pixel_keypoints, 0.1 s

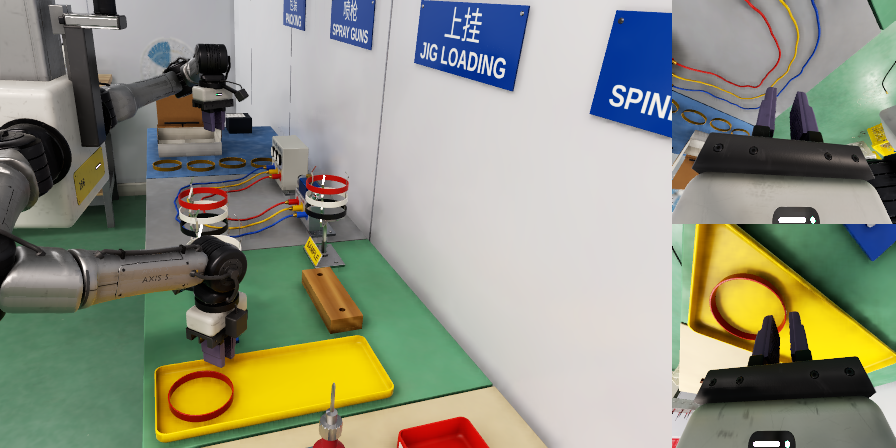R -198 219 860, -6 91 41, 44 -34 83, 16. L -330 -267 1374, -6 91 40, -66 27 -70, 20. Camera 623, 6 -91 -41

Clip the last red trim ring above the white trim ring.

R381605503377704502390686502 L376284500
